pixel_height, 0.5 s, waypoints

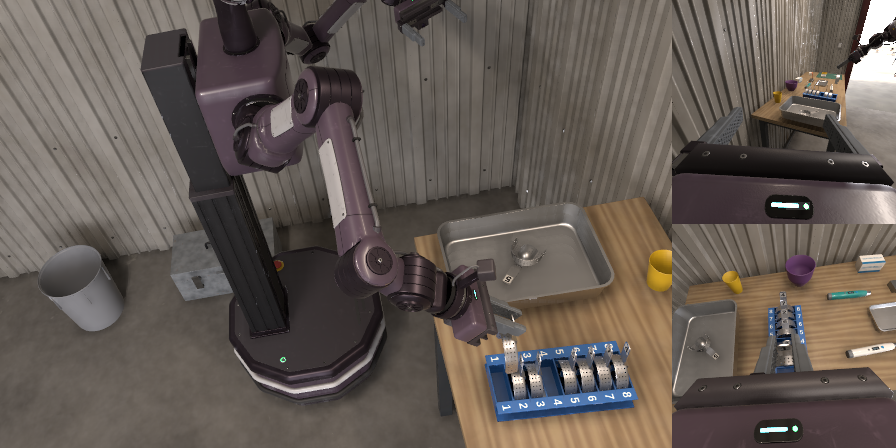R 157 894 538, 75 66 3, 4 0 -100, 19. L 127 853 1317, 49 7 -87, -87 9 -49, 110. Camera 1140, -11 75 65, 99 14 0

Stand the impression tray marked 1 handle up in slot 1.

R506346166501500501481 L441027286500500500500
